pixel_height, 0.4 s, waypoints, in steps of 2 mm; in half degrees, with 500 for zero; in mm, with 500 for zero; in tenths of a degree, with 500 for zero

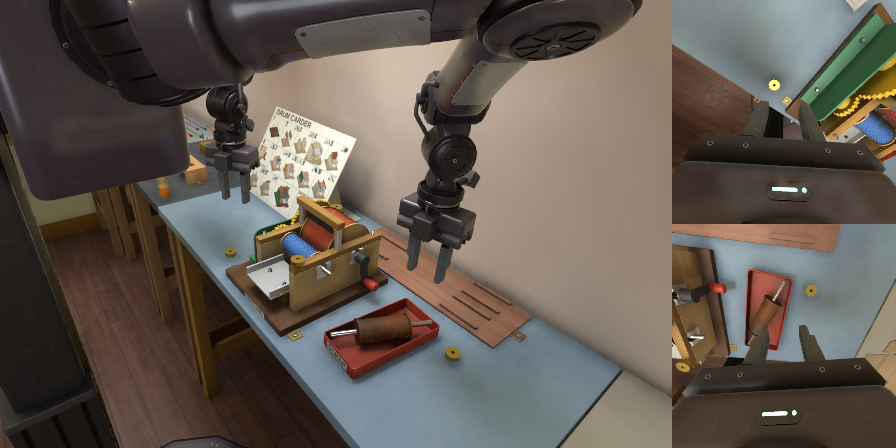R 167 400 561, -1 100 0, 75 0 -66, 42. L -218 416 851, 0 100 0, 94 0 -35, 42. Base. Camera 1444, 2 49 87, 100 -4 0

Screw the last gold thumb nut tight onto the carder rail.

R458299497500410500500 L227221479500403500500 B500500500
